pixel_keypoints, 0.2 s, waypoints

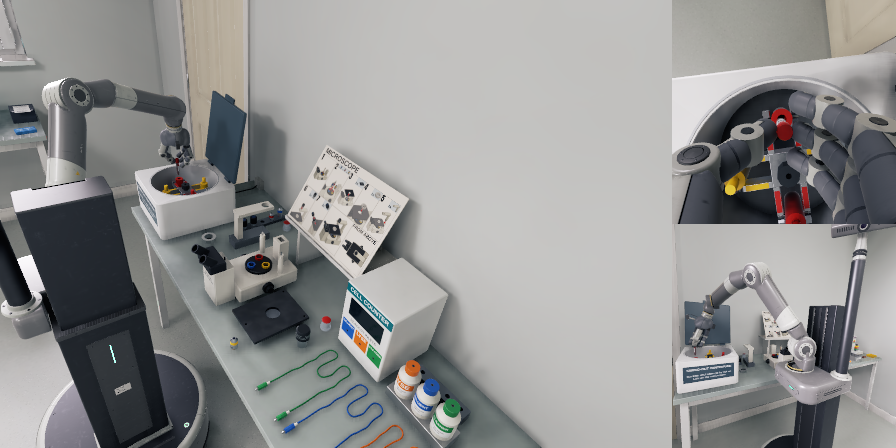R -688 -281 1741, -25 57 78, 89 -19 42, 11, tips 0 -18 176, 30 13 178, 0 17 179, -30 14 178. Base. Camera 1844, 12 -82 -56

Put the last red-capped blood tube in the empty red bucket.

R340380511339410511344410508t500501499i500501500m500496499r500501500 B501500501
